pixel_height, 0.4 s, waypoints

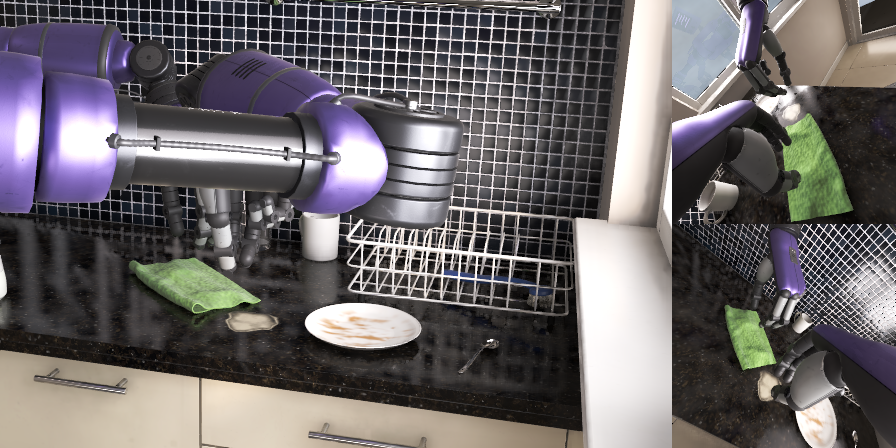R -155 482 1478, 1 100 1, 24 -1 97, 20, tips 26 59 218, 41 105 219, 11 105 219, -17 70 115, -37 68 104. L -261 509 1712, 1 100 0, -72 0 69, 62, tips 26 -38 217, 41 -126 219, 11 -126 219, -17 -70 115, -37 -68 104. Camera 614, 1 27 96, 100 -4 0

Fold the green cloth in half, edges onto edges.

R238255136498495501499t500500500i500500500m500500500r500500500l500500500 L197229106500516501499t500500500i500501500r500500500l500500500
